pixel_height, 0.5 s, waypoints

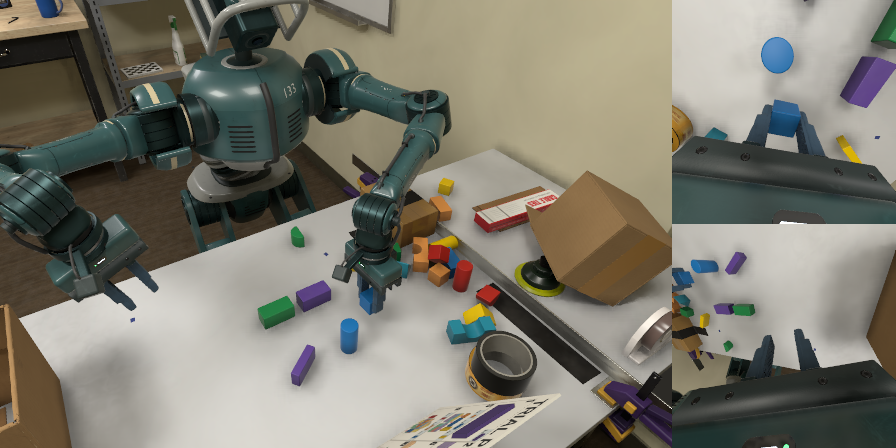R -294 506 466, 24 95 21, -71 31 -63, 29. L 68 669 599, 2 100 0, -57 1 82, 33. Base. Camera 744, 0 63 78, 100 0 0

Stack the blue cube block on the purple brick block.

L323266100501506501467 B500500500
